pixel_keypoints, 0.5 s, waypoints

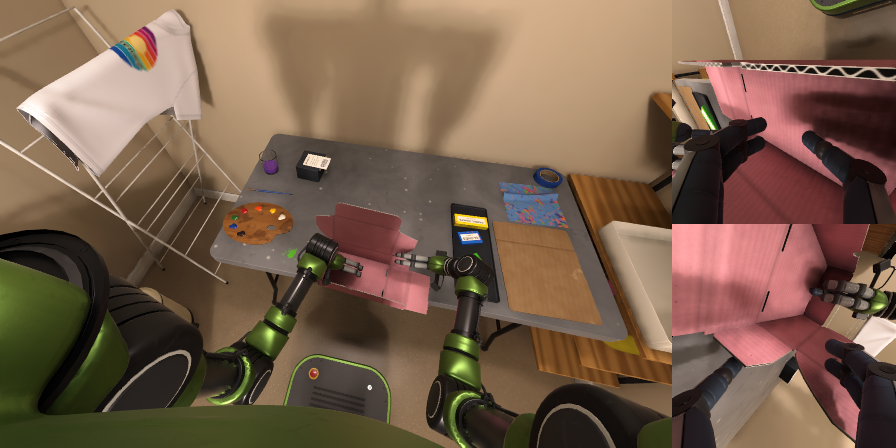R 245 124 890, -81 -8 58, -57 -16 -81, 90, tips 0 -54 146, 12 52 147, -12 52 147. L 58 167 903, 66 42 63, -70 3 71, 38, tips 0 28 145, 12 -27 146, -12 -28 146. Base. Camera 1650, 0 -55 -83

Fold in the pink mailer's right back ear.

R599560510570553512558551503t500500500i500500500m500500500 L493555522508570524522573516t500501500i500500500m500500500 B500500500
